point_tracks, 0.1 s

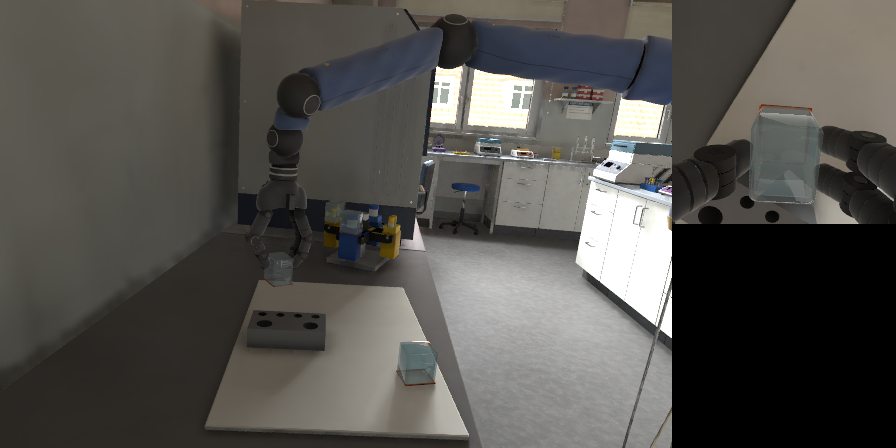R -127 77 1048, -8 97 23, 85 -6 53, 41, tips 0 -32 176, 15 32 177, -15 31 178. Base. Camera 463, 7 -97 -24
0: (280.7, 204.8, 1.021)
1: (265.3, 259.1, 1.033)
2: (290.2, 256.4, 1.064)
3: (0.000, -0.032, 0.176)
4: (0.015, 0.032, 0.177)
5: (-0.015, 0.031, 0.178)
base: (0.000, 0.000, 0.000)

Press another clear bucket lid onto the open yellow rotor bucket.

0: (284.2, 188.2, 1.021)
1: (272.3, 242.4, 1.038)
2: (291.2, 240.8, 1.061)
3: (0.000, -0.009, 0.168)
4: (0.015, 0.014, 0.172)
5: (-0.015, 0.011, 0.172)
